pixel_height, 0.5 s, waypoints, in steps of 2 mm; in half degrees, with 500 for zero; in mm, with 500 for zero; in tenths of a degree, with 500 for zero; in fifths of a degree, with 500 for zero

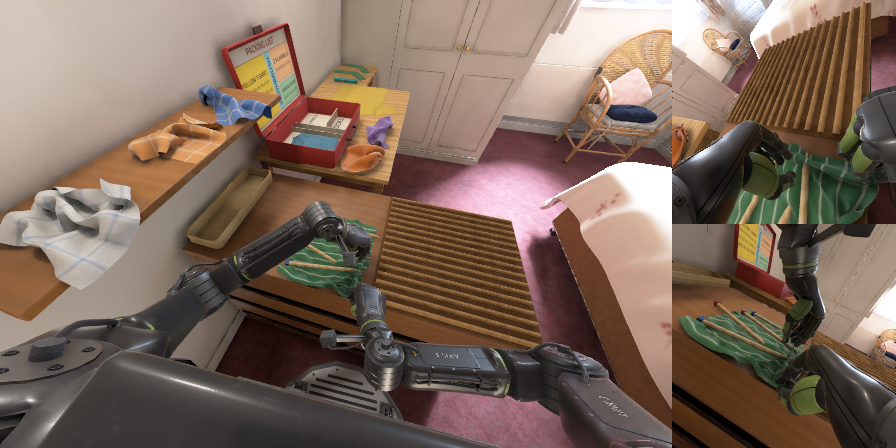R 47 605 233, -21 91 34, 18 -31 93, 0, tips 15 45 122, 21 56 125, 4 56 124, -13 52 122, -28 54 109. L 55 572 346, -6 100 -5, -89 -7 -45, 16, tips 15 -31 124, 21 -62 125, 4 -62 126, -13 -63 121, -28 -65 109. Base. Head 12 50. Camera 1315, 0 77 64, 100 0 0

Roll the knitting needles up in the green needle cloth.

R352300355500500500500t502510496i500492497m500499499r500501500l500500500 L345258372500466496503t500501500i500498500m500499500r500498500l500499500 B500500500 E499500
